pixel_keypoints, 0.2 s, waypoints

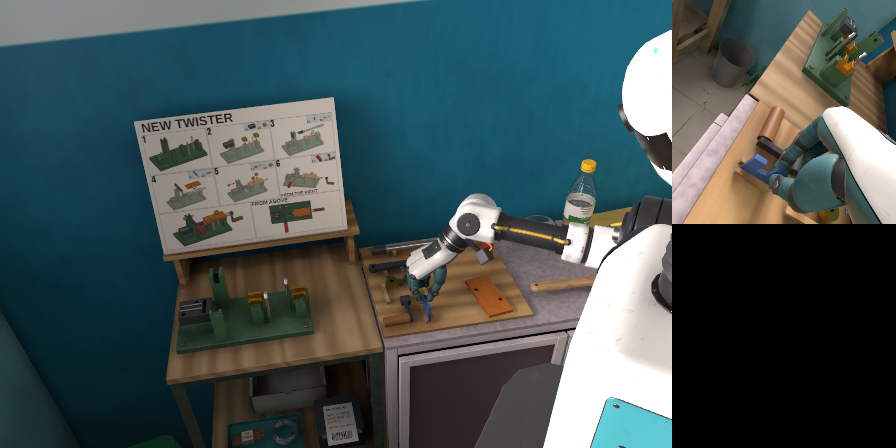R 194 159 1219, 7 81 59, -99 14 -8, 0, tips 15 40 124, 16 55 125, 6 44 67, -10 40 59, -21 40 53. Base. Camera 911, -7 -81 -59

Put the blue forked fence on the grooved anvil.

R590538495t502516494i503486494m500500498r500500499l500501499 B500500500
